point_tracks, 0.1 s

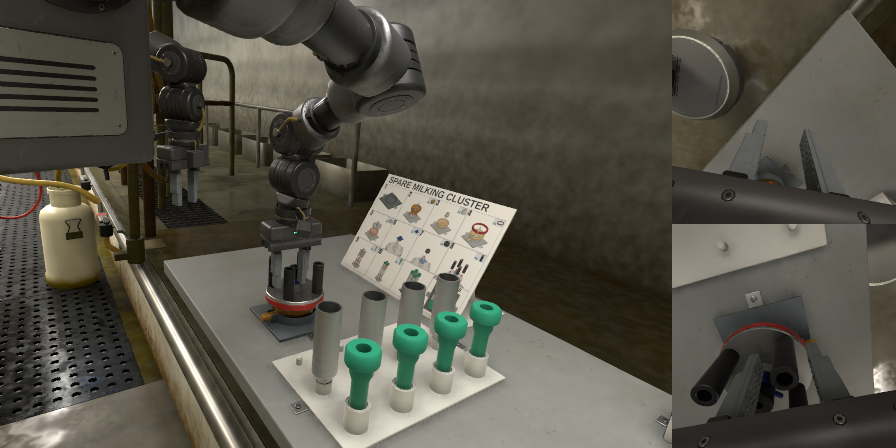R -93 110 850, -7 95 29, -84 10 -54, 45. L -344 -58 968, -7 96 28, 45 -22 86, 35. Base. Camera 460, 7 -96 -29
0: (291.1, 220.8, 0.815)
1: (302.7, 275.4, 0.867)
2: (273.6, 280.8, 0.832)
10: (182.6, 144.5, 0.933)
11: (193.0, 195.5, 0.991)
12: (174.7, 199.6, 0.944)
base: (0.000, 0.000, 0.000)

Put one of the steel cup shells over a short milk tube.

0: (291.4, 214.8, 0.812)
1: (305.0, 269.7, 0.866)
2: (271.7, 275.6, 0.827)
10: (182.7, 144.5, 0.934)
11: (193.0, 195.5, 0.991)
12: (174.7, 199.6, 0.944)
